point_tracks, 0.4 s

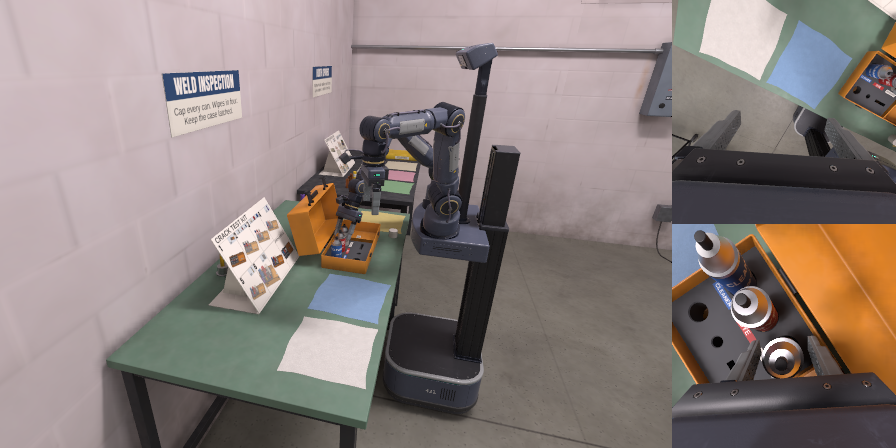R 30 49 1680, -30 95 8, -73 -28 62, 61. L 106 -62 1149, -2 91 40, -13 -40 91, 110. Base. Camera 804, 2 -92 -40
0: (349.8, 208.2, 1.670)
1: (348.5, 236.7, 1.655)
2: (335.0, 231.2, 1.705)
10: (372.1, 164.1, 1.101)
11: (365.5, 195.4, 1.208)
12: (374.5, 210.5, 1.090)
base: (0.000, 0.000, 0.000)

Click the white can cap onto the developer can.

0: (350.6, 205.7, 1.669)
1: (349.3, 234.2, 1.654)
2: (335.7, 228.8, 1.704)
10: (372.2, 164.0, 1.100)
11: (365.6, 195.4, 1.208)
12: (374.7, 210.5, 1.090)
